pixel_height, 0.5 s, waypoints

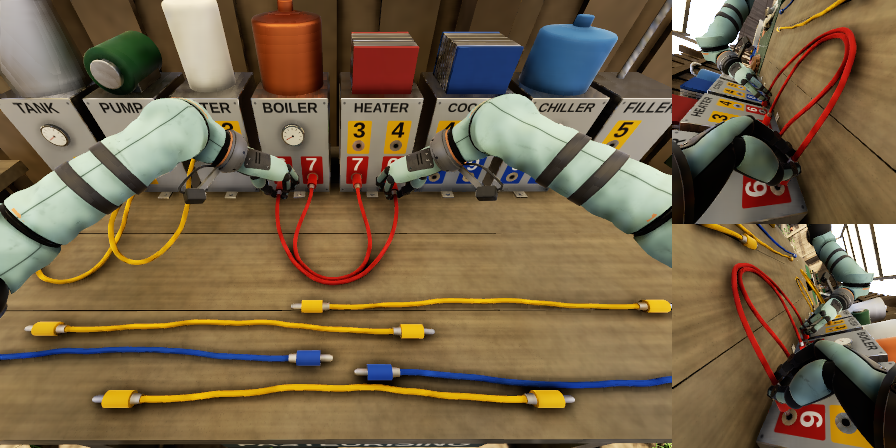R 111 345 421, -8 92 39, -100 -7 -5, 6, tips 14 29 104, 19 46 105, 3 50 106. L -106 345 424, 4 92 38, -99 7 -7, 7, tips 14 -28 105, 19 -45 106, 4 -50 105. Base. Head 0 27. Camera 392, 0 71 70, 100 0 0

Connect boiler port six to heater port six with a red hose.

R392188045500500500494t501519493i498487494m501493497 L280186046500500500493t501481493i497513494m500506497 B500500500 E500500
